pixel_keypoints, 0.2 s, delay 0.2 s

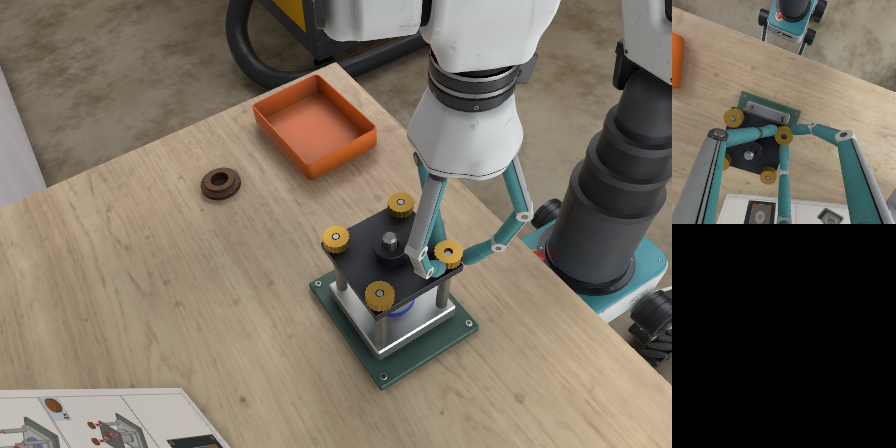R 109 28 559, 8 61 79, 35 72 -59, 22, tips 0 -18 199, 15 9 199, -14 9 199. Camera 594, -8 -61 -79

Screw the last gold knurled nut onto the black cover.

R622413500591522497630558504t500499500i501501500m499501500
